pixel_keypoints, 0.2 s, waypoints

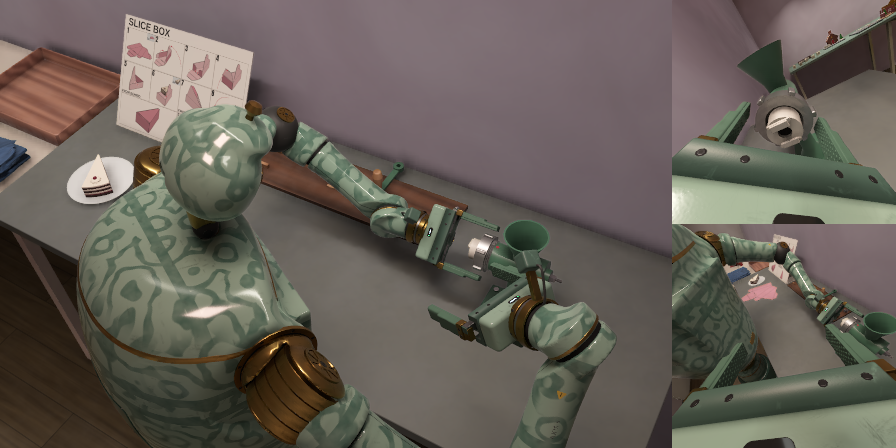R 192 98 1090, -48 -21 85, 81 -48 34, 110. L 284 54 1445, 84 33 -43, -34 94 7, 90. Base. Camera 2119, -9 -68 -72

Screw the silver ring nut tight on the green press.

R687638500 L590508499634580496656501503 B500500500
